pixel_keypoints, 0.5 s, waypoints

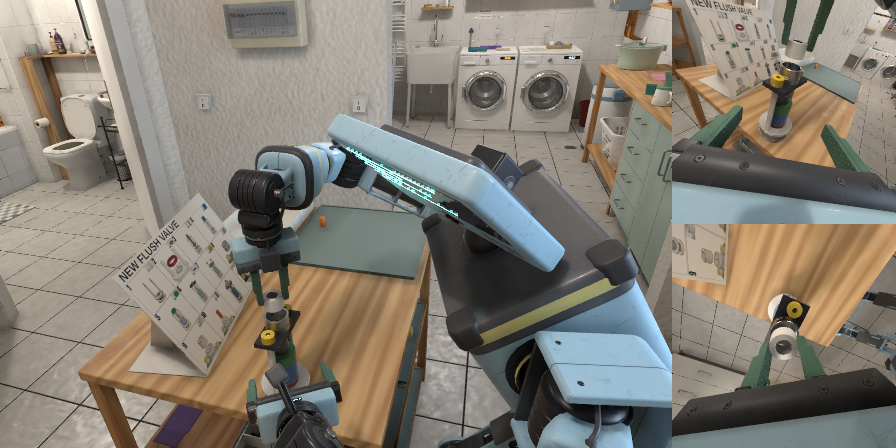R -118 131 826, 6 89 45, 94 -20 28, 36. L -78 258 740, -22 -15 96, 96 -18 19, 110. Base. Camera 1553, -6 -88 -47

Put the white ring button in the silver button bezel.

R429527504425615506449606502 L463791500 B500500500
